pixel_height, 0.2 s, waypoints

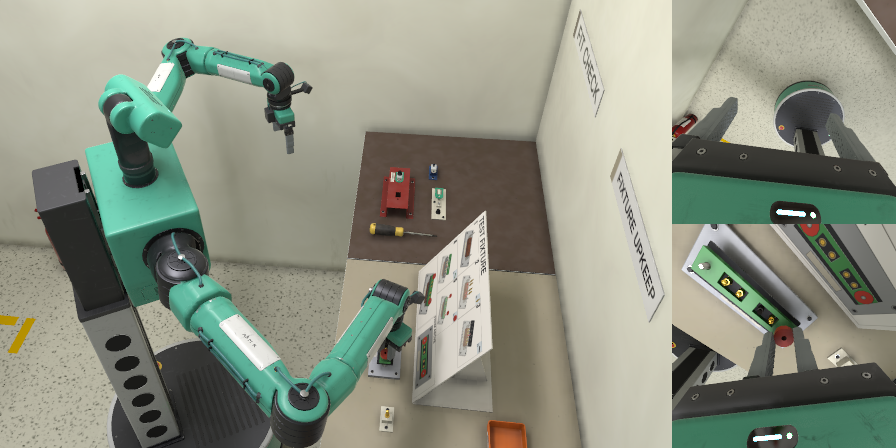R 101 1365 904, -1 100 -1, 73 0 -68, 23. L -177 1209 1553, 0 100 0, 39 0 -92, 110. Base. Camera 1437, -1 71 70, 100 2 0

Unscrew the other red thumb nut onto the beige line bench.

R385348082500501500490 L282137228500500500500 B500500500
